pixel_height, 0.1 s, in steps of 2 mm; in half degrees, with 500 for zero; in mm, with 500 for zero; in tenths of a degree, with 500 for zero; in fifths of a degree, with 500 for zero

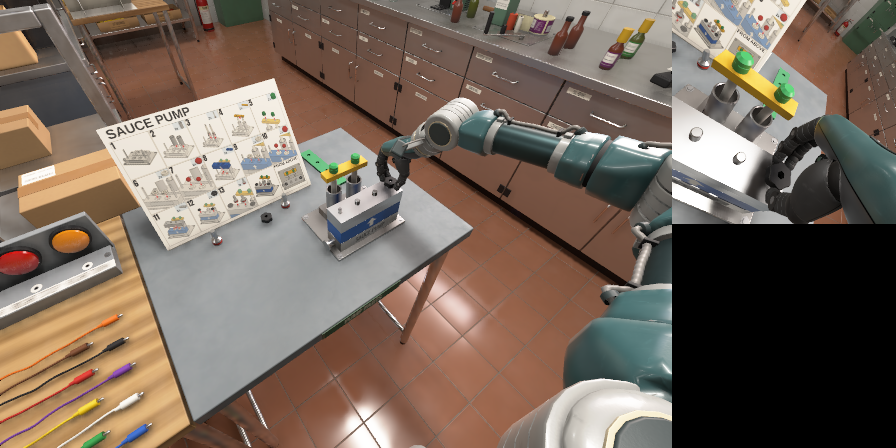R 130 485 561, -1 100 -1, -54 0 84, 26, tips 15 26 124, 24 67 125, 6 67 125, -10 40 66, -21 39 59. Base. Head -23 49. Camera 1470, 0 75 66, 100 0 0

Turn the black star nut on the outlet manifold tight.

R390179493500535500483t502522493i498491497m499492496r500500497l501500497 B500500500 E500500
